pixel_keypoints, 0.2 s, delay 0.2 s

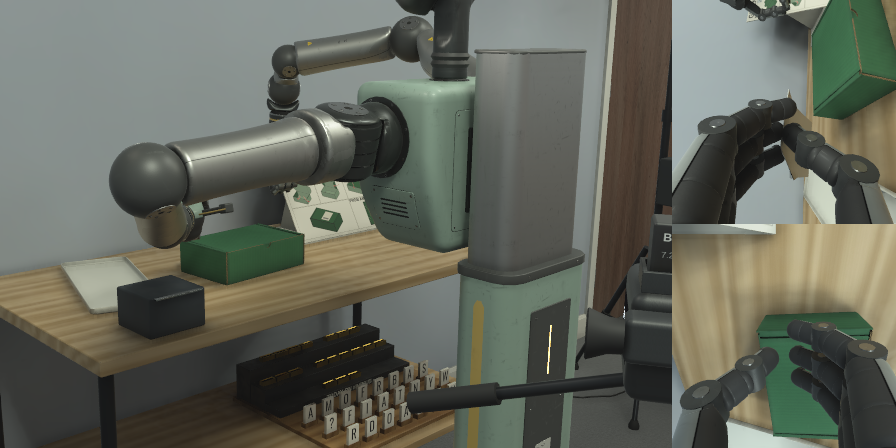R -140 -92 2058, -8 96 28, 75 24 -62, 8, tips 0 -14 144, 23 12 146, 0 12 147, -23 12 147. L -281 -23 1708, 2 -10 99, 13 99 9, 0, tips 0 7 144, 23 0 144, 0 -7 147, -23 -4 145. Base. Camera 1302, 1 -97 -22

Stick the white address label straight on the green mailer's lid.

R444368500436440501446443499t500500500i500501500m500500500r500500500 L362474560372475556371461556t500495498i500500500m500507497r500502499 B500500500
